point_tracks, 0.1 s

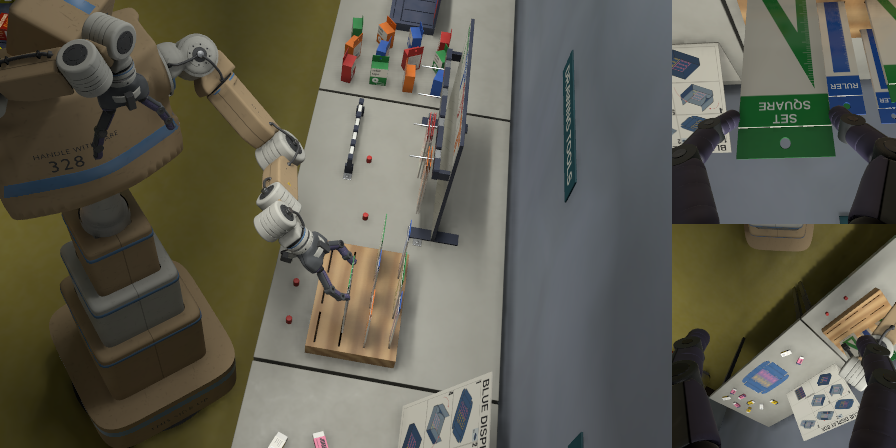R -383 -164 1472, -2 63 77, 84 -41 36, 126, tips 0 -74 146, 0 74 147. L 26 120 1717, 64 53 55, 16 -80 58, 77, tips 0 48 146, 0 -46 147. Base. Camera 1729, 7 -57 -82
0: (121.5, 88.4, 1.379)
1: (97.3, 151.5, 1.446)
2: (168.7, 122.8, 1.498)
3: (0.000, -0.074, 0.146)
4: (0.000, 0.074, 0.147)
10: (311.2, 249.3, 1.651)
11: (350.3, 259.0, 1.745)
12: (343.5, 295.6, 1.689)
13: (0.000, 0.048, 0.146)
14: (0.000, -0.046, 0.147)
base: (0.000, 0.000, 0.000)

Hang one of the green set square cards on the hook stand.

0: (121.8, 87.9, 1.380)
1: (97.6, 151.1, 1.446)
2: (169.0, 122.4, 1.499)
10: (317.7, 228.3, 1.670)
11: (355.5, 241.5, 1.760)
12: (350.2, 271.5, 1.713)
13: (0.000, 0.037, 0.146)
14: (0.000, -0.030, 0.146)
